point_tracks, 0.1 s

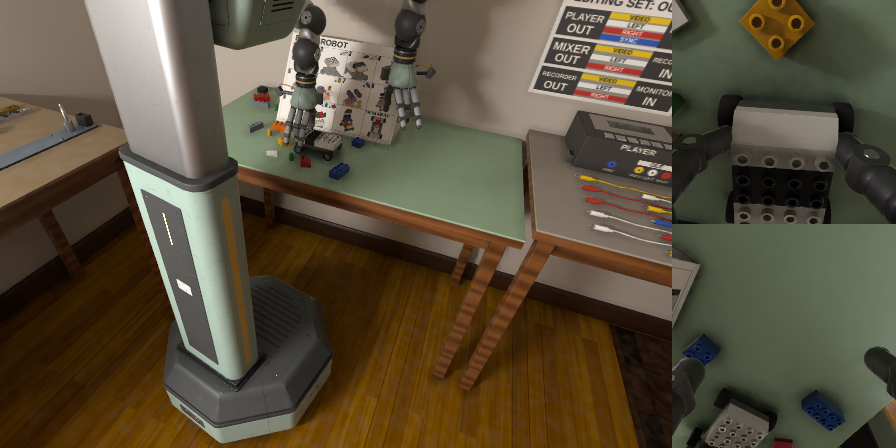R 168 -313 1057, -6 77 63, 30 62 -73, 100, tips 0 -59 145, 23 103 129, 0 58 147, -23 103 129. L -97 -284 1150, -7 79 61, 37 -54 75, 57, tips 0 38 145, 23 -78 145, 0 -36 146, -23 -78 145. Base. Camera 1299, 7 -78 -63
0: (401.0, 70.4, 0.981)
1: (385.4, 105.6, 1.100)
2: (402.6, 122.5, 1.014)
3: (0.000, -0.059, 0.145)
4: (0.023, 0.103, 0.129)
5: (0.000, 0.058, 0.147)
6: (-0.023, 0.103, 0.129)
10: (304.7, 93.3, 1.078)
11: (309.2, 127.7, 1.179)
12: (298.4, 136.5, 1.121)
13: (0.000, 0.038, 0.145)
14: (0.023, -0.078, 0.145)
15: (0.000, -0.036, 0.146)
16: (-0.023, -0.078, 0.145)
base: (0.000, 0.000, 0.000)

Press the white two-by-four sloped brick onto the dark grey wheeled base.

0: (401.0, 70.3, 0.982)
1: (385.4, 105.5, 1.101)
2: (402.7, 122.3, 1.014)
3: (0.000, -0.060, 0.145)
4: (0.023, 0.102, 0.129)
6: (-0.023, 0.102, 0.129)
10: (304.2, 96.2, 1.083)
11: (307.5, 131.2, 1.179)
12: (298.8, 138.2, 1.132)
13: (0.000, 0.009, 0.137)
14: (0.023, -0.077, 0.145)
15: (0.000, 0.006, 0.131)
